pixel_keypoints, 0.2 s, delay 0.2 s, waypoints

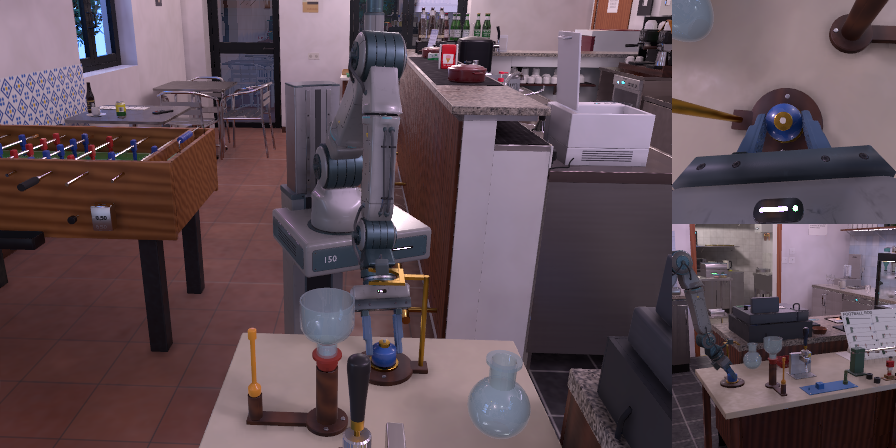R 92 238 1121, 6 97 -24, -99 3 -11, 46. Base. Camera 1449, 1 -94 -34

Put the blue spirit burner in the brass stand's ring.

R542597503560688503532690504 B500500500
